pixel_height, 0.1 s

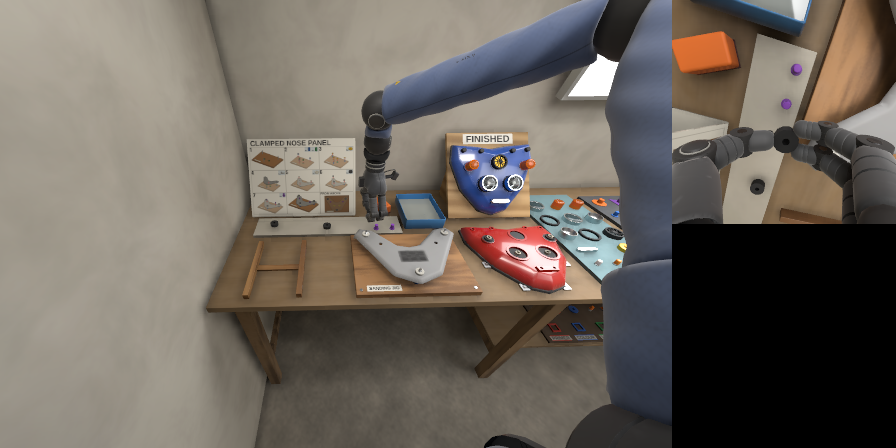R 121 514 677, 1 100 1, 24 0 -97, 19, tips 0 -22 158, 15 20 160, -15 19 160. Base. Camera 599, 0 64 77, 100 0 0

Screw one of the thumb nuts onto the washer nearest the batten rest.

R369214088499452500485t500506498i500494498m500494498 B500500500
